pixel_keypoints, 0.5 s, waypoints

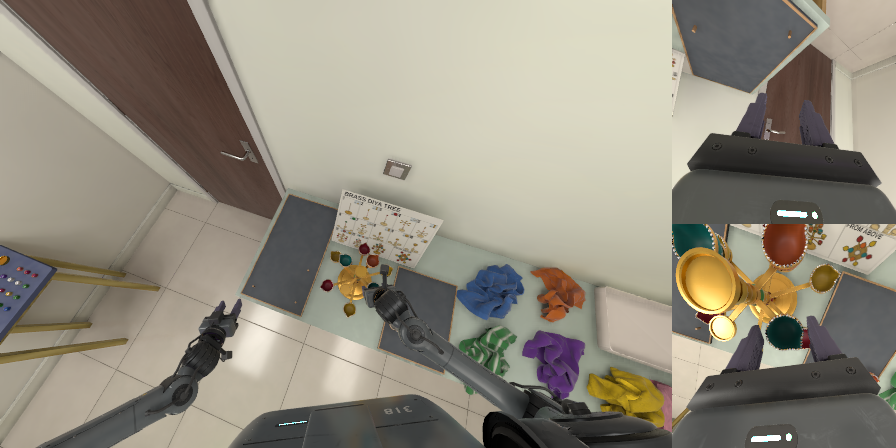R 137 232 802, -5 6 100, 99 -14 6, 62. L -370 285 789, -7 -35 93, -100 9 -3, 47. Base. Head -6 69. Camera 1078, 0 -36 -93

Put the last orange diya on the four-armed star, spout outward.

R553612437533596450557598443 L380660500 B500500500 E501500
